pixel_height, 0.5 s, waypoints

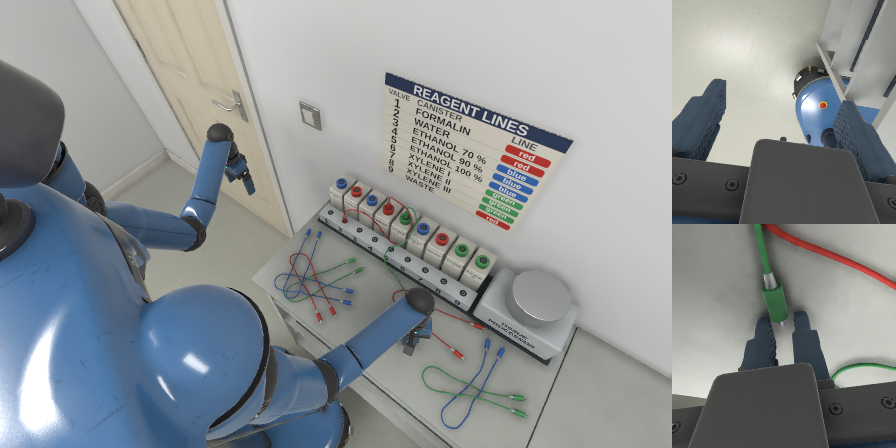R 156 1051 297, -2 99 -14, 99 0 -14, 18. L -396 903 816, 0 100 0, 78 0 -62, 94. Base. Camera 1065, -5 82 57, 100 6 0

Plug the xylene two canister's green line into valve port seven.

R410330045479500503526 L240183162 B500500500
